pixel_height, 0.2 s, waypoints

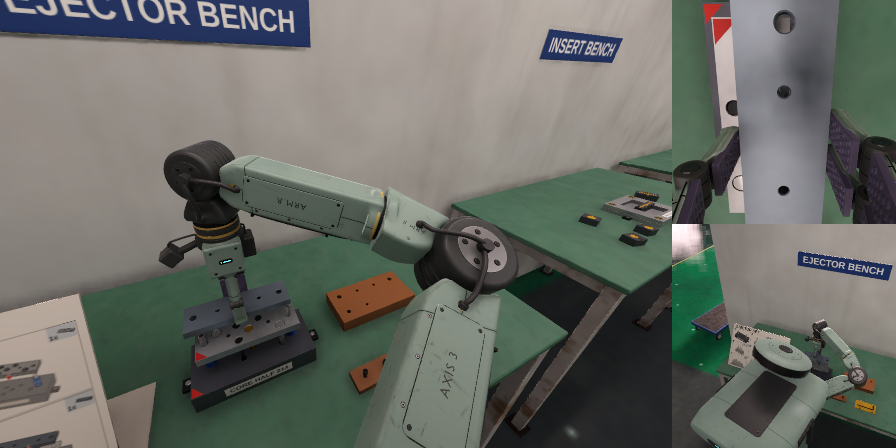R -180 351 334, -1 100 0, -43 0 90, 58. Base. Camera 496, 0 49 87, 100 0 0

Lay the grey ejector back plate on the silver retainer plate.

R241307143500500500488 B500500500
